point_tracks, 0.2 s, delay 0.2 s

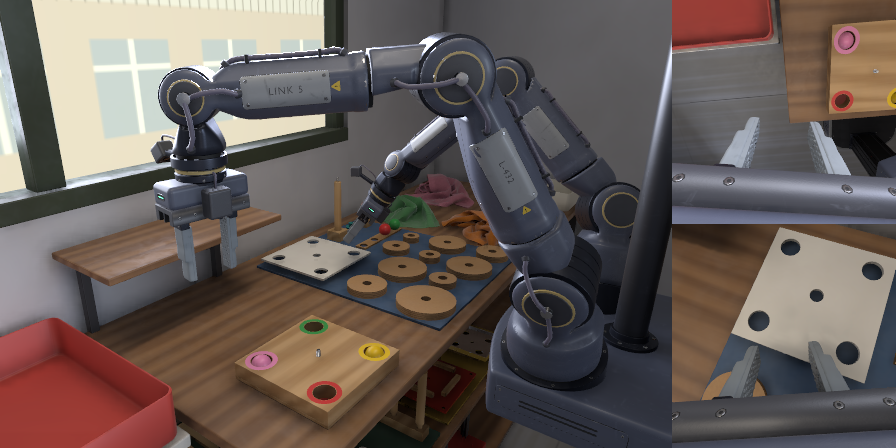R 39 26 1328, -55 74 39, 20 -33 92, 49. L -171 55 690, 1 94 34, 73 -24 64, 50. Base. Camera 591, 0 -94 -34
0: (376.7, 198.3, 1.282)
1: (347.4, 237.8, 1.296)
2: (352.1, 228.6, 1.360)
10: (200.4, 177.3, 0.650)
11: (231.4, 256.1, 0.713)
12: (185.7, 270.9, 0.668)
base: (0.000, 0.000, 0.000)

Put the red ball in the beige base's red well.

0: (387.5, 188.6, 1.368)
1: (358.7, 224.0, 1.395)
2: (366.8, 216.3, 1.455)
10: (200.5, 177.2, 0.650)
11: (231.3, 256.1, 0.713)
12: (185.7, 270.8, 0.668)
